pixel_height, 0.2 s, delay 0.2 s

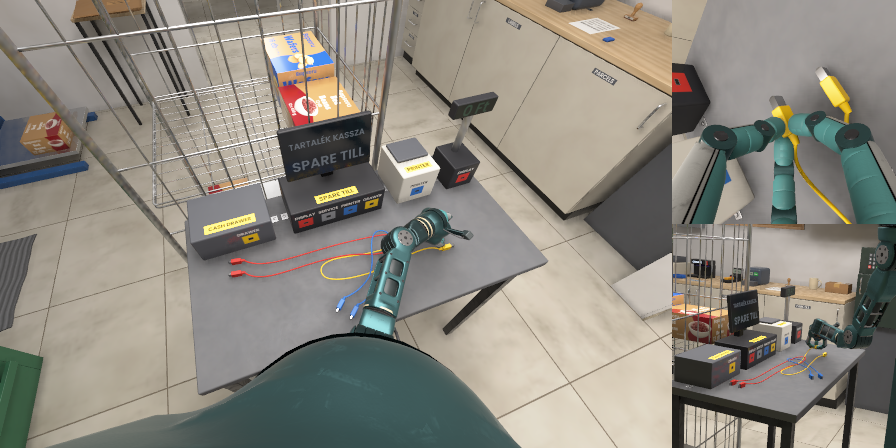R 303 712 492, 49 75 44, -64 65 -41, 7, tips 0 -8 152, 12 7 152, -12 7 152. Base. Head 11 54. Camera 765, 0 81 58, 100 0 0

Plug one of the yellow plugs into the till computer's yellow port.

R439224070502496493493t500503498i492496496m508496496 B500500500 E499500
